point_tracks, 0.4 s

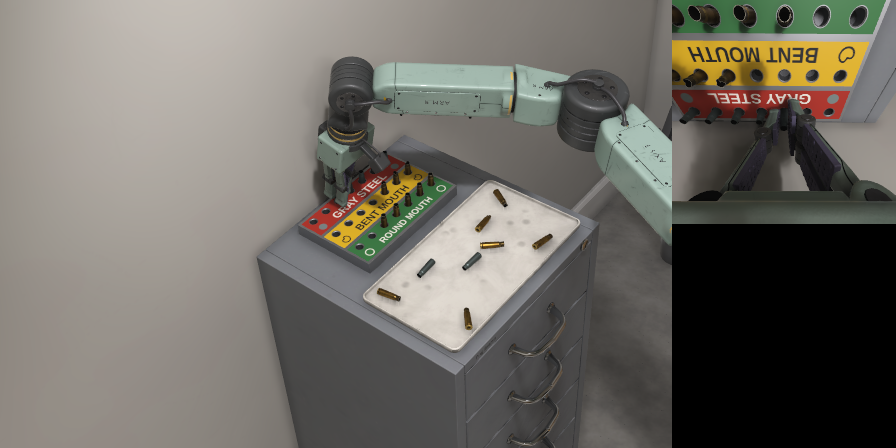R 8 -59 1769, -6 61 79, -66 57 -50, 9. Base. Camera 1998, -10 -73 -68
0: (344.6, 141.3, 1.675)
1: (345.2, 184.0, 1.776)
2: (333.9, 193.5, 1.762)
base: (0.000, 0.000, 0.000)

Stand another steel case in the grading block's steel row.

0: (345.0, 144.8, 1.680)
1: (348.4, 184.8, 1.785)
2: (331.3, 199.1, 1.763)
